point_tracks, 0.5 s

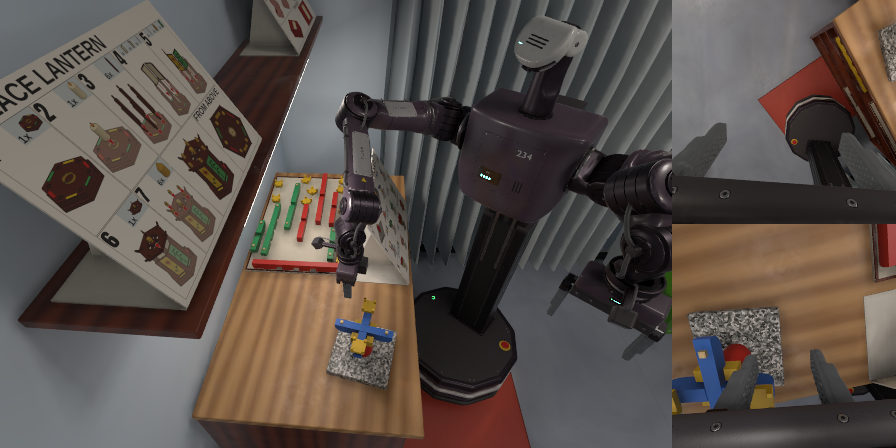R 40 170 1002, 3 72 69, 25 -67 69, 50. L 434 179 620, 3 72 69, -71 -47 52, 110. Base. Camera 1806, -3 -72 -69
0: (349.1, 255.7, 0.919)
1: (346.5, 294.7, 0.978)
2: (352.2, 274.6, 1.027)
10: (625.3, 285.5, 0.538)
11: (549.9, 305.6, 0.654)
12: (632.1, 352.8, 0.586)
base: (0.000, 0.000, 0.000)

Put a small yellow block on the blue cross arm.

0: (329.5, 233.6, 1.015)
1: (328.7, 270.0, 1.074)
2: (333.5, 253.2, 1.121)
10: (625.5, 285.5, 0.538)
11: (550.1, 305.7, 0.654)
12: (632.3, 353.0, 0.586)
